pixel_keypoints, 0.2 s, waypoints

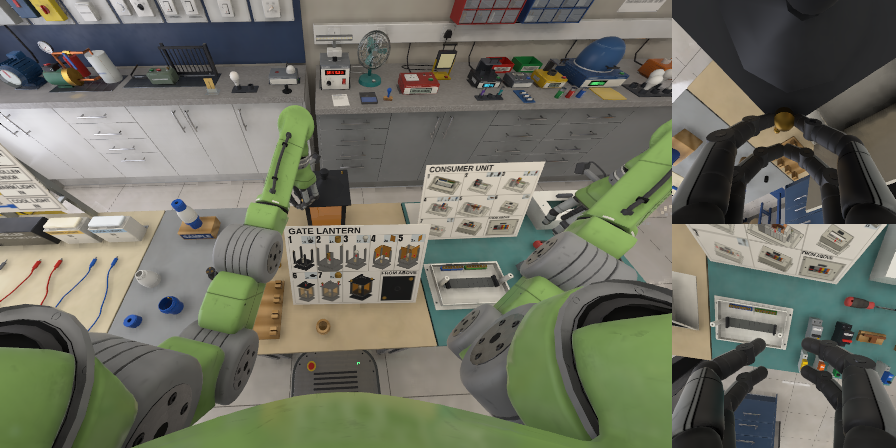R 589 1 582, 0 55 83, 97 -19 13, 39, tips 18 -27 147, 18 28 146, -18 28 146, -18 -28 146. L -111 -69 714, -7 63 77, 80 49 -33, 16, tips 19 16 146, 18 -16 147, -18 -5 142, -18 6 142. Base. Head -2 56. Camera 798, 0 -56 -83

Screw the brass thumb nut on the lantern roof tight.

R771453499713503498735496500m500500500r500501500 L462419502463465510463457510t500481492i500529486m500516492r500483492 B500500500
